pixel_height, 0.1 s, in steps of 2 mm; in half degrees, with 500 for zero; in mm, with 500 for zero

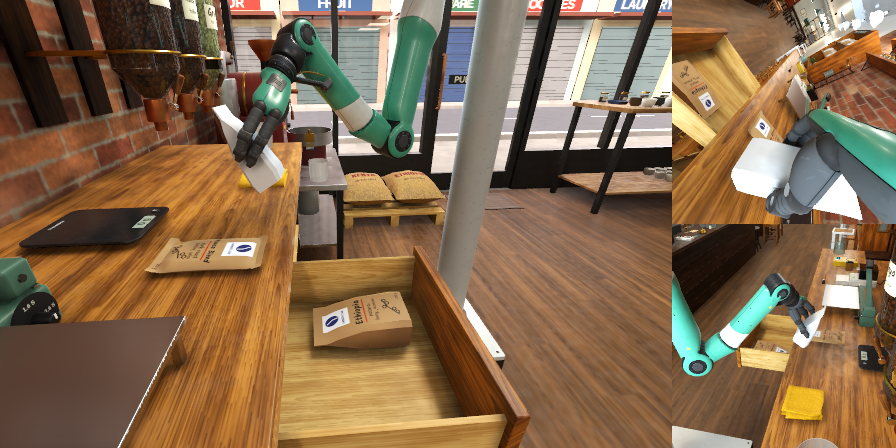R -173 151 656, -47 88 -5, 1 -5 -100, 73, tips 22 8 153, 30 100 155, 6 102 155. Camera 1182, 0 44 90, 100 1 0

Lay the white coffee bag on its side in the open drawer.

R269159512499502482485t500514500i500489499m500496500
